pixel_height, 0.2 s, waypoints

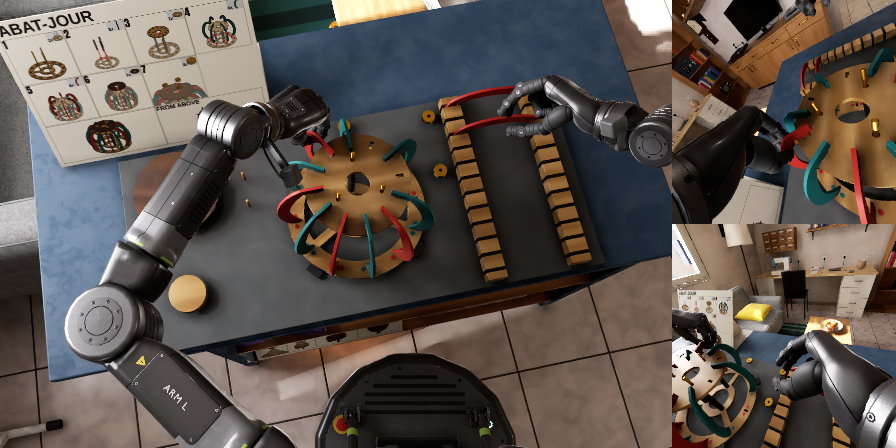R 269 927 425, -70 71 -10, -24 -10 97, 16, tips 15 31 125, 23 62 125, 6 62 125, -10 40 66, -21 39 59. L -46 996 430, 10 99 5, -74 11 -67, 0, tips 14 -37 124, 23 -52 126, 6 -52 126, -10 -43 56, -22 -42 51. Base. Camera 1165, -1 96 27, 100 1 0

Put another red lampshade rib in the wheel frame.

R511119239500500500499t500500500r500500499l500500500 L313135166t502482493i498510496m500509495r500500500l501500501 B500500500
